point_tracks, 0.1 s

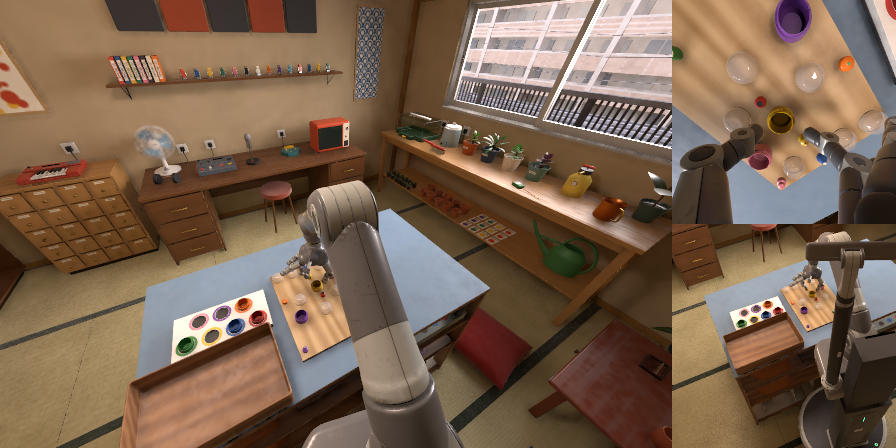R -85 214 971, -3 79 61, -96 -18 19, 53, tips 0 -40 176, 30 125 156, 0 37 178, -30 124 157. Base. Camera 854, 0 -79 -61
0: (313.3, 254.8, 0.897)
1: (322.7, 277.9, 0.964)
2: (305.5, 273.8, 0.978)
3: (0.000, -0.040, 0.176)
4: (0.030, 0.125, 0.156)
5: (0.000, 0.037, 0.178)
6: (-0.030, 0.124, 0.157)
base: (0.000, 0.000, 0.000)

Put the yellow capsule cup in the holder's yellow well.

0: (313.9, 257.6, 0.906)
1: (323.2, 280.3, 0.973)
2: (306.1, 276.2, 0.987)
3: (0.000, -0.039, 0.176)
4: (0.030, 0.126, 0.156)
